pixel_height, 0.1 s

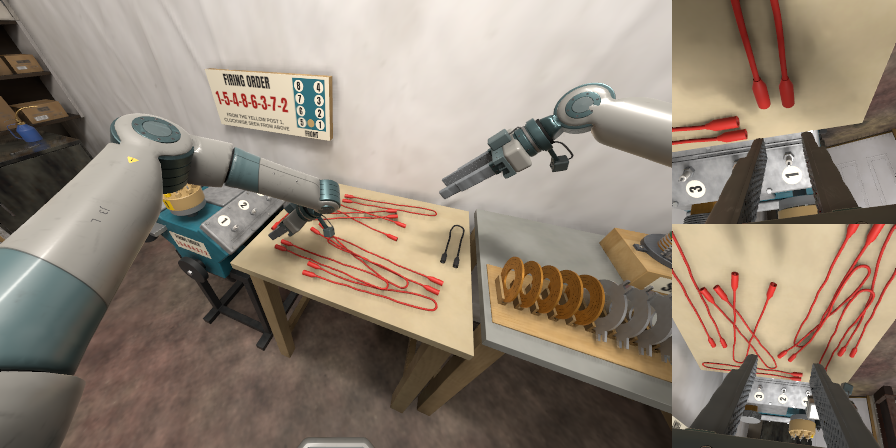R 285 306 508, -58 77 27, -43 0 -90, 56. L -192 502 555, -64 71 29, -41 0 -91, 38. Base. Head 0 40. Camera 575, 0 65 76, 100 0 0

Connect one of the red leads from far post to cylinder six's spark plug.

R446186268 L277241040499501496483 E500500
